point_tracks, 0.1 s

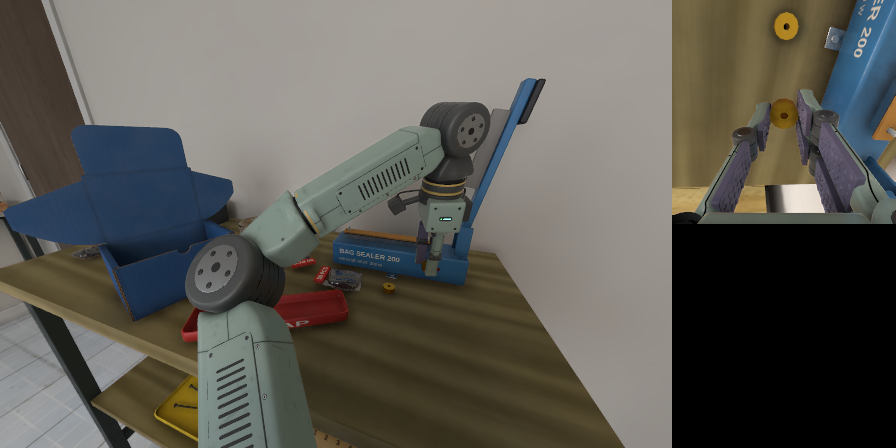R 185 75 444, 8 86 50, 13 -51 85, 24. Base. Camera 1386, 0 -94 -35
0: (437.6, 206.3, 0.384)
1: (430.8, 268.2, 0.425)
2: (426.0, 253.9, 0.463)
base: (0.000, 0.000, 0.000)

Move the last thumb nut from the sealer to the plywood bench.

0: (435.4, 222.3, 0.403)
1: (427.1, 282.2, 0.436)
2: (425.2, 271.3, 0.468)
